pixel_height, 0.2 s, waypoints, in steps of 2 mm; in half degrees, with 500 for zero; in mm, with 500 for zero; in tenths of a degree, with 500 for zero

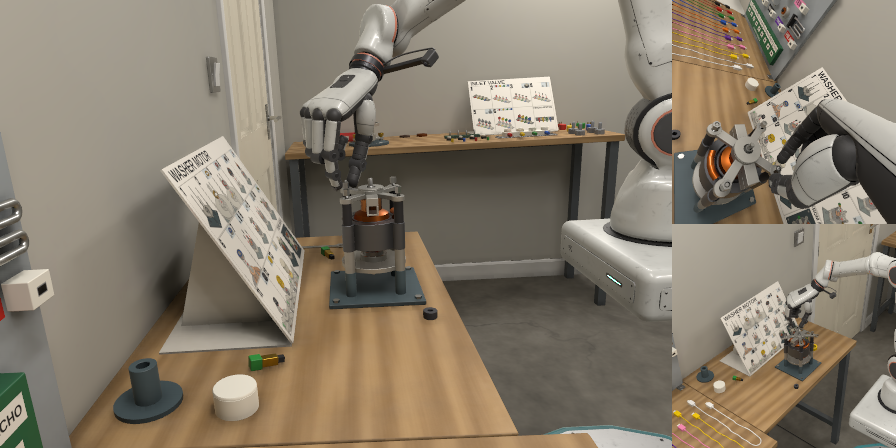R 6 168 915, -5 100 -3, -69 -6 -72, 7, tips 21 46 176, 22 86 178, 9 61 105, -14 57 93, -31 57 82. Base. Camera 1165, -2 27 96, 100 6 0

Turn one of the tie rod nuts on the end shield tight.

R344177498501462500499t500500500i500500500m500501501r500500500l500500501 B500500500
